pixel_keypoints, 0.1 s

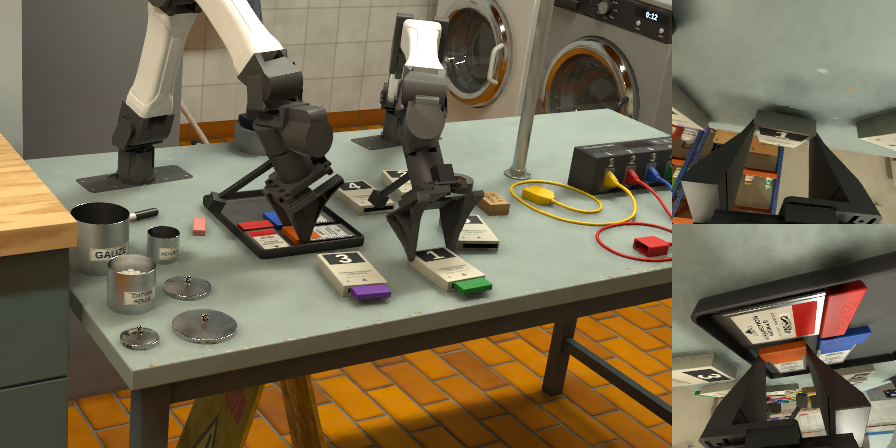R -64 11 1766, 36 74 57, -47 -38 79, 53. L 146 43 1744, 21 96 -20, 87 -10 48, 70. Camera 714, 10 -92 -38

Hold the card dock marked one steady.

R426427500471527497446496504 L575430500613535499571543501
